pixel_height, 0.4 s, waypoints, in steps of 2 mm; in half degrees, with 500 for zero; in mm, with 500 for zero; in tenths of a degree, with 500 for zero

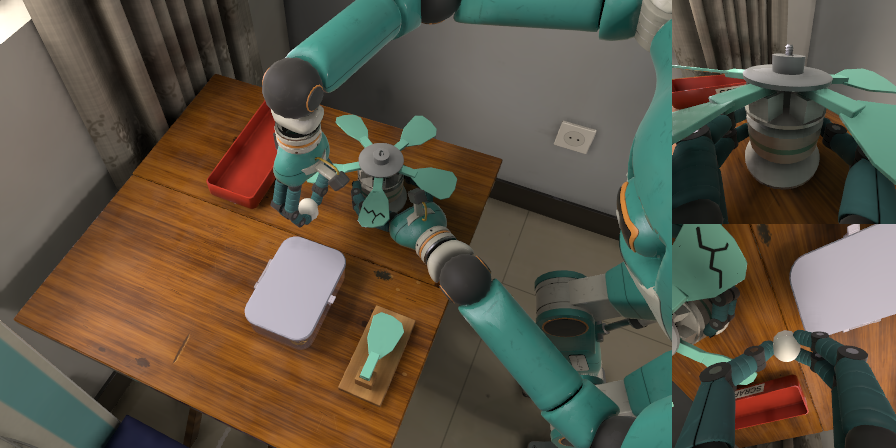R -74 721 533, 0 100 -1, -65 -1 -76, 18, tips 0 -17 144, 12 18 146, -12 18 146. L 42 773 614, -47 13 87, 88 0 47, 69, tips 0 44 145, 12 -42 146, -12 -42 146. Base. Camera 1451, -4 82 57, 100 4 0

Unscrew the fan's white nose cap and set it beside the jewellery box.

R307225340499592500486t500524489i500480492m500480492 L381182339500500499485t500461489i500532493m500532492 B500500500
